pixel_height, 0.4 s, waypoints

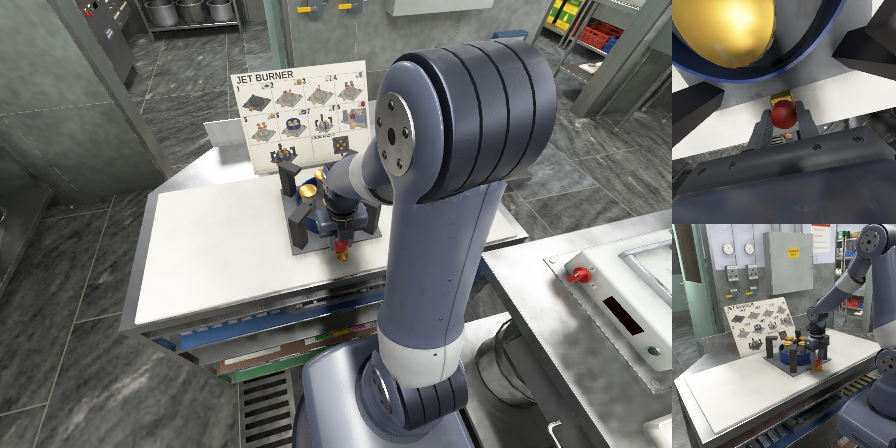R 12 590 396, -1 100 0, 97 0 24, 33. Base. Head -14 52. Camera 647, 0 79 61, 100 0 0

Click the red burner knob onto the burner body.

R340243058499500500515
